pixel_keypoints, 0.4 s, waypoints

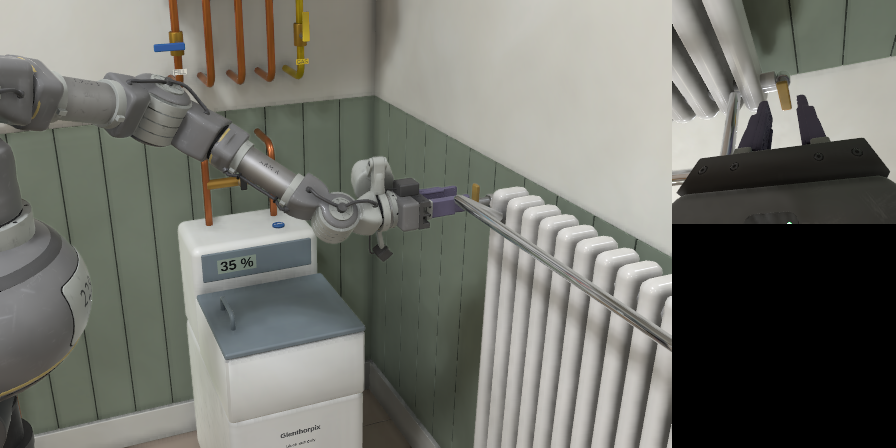R 208 -44 1350, 93 -15 32, -35 -37 86, 34. Camera 1386, -1 -92 -39

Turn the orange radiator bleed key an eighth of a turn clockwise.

R572473509642466509626450509
